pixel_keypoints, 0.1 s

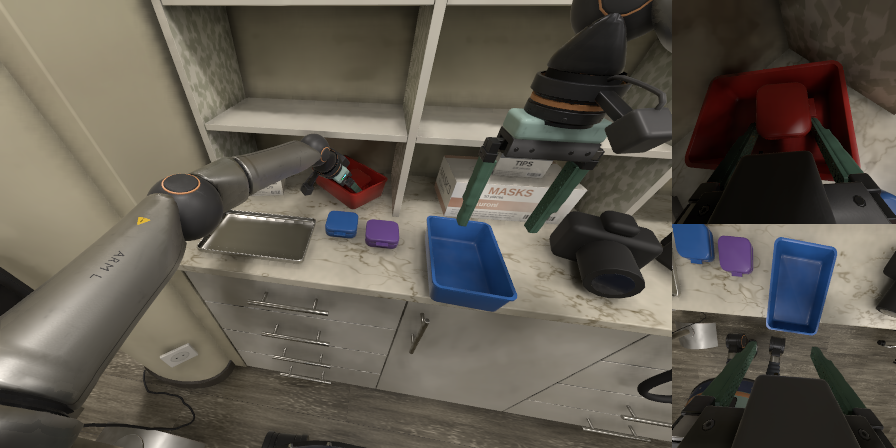R 224 -6 335, 0 75 66, 99 10 -12, 80. L 39 -118 730, 38 18 91, 70 59 -41, 74. Camera 434, 0 -75 -66

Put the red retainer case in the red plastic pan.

R711363500 L498418503525456500500428506
